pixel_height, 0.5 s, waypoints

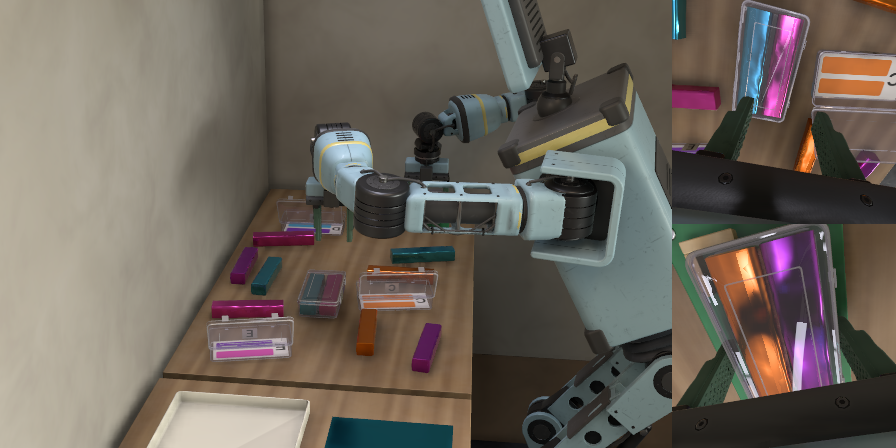R 237 913 2461, 1 100 0, 99 -1 -13, 87. L -5 791 1942, 1 100 -1, 99 -1 -12, 55. Base. Camera 950, 0 37 93, 100 0 0

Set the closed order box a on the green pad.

R425204033500500500498 L333234159500500500500 B500500500
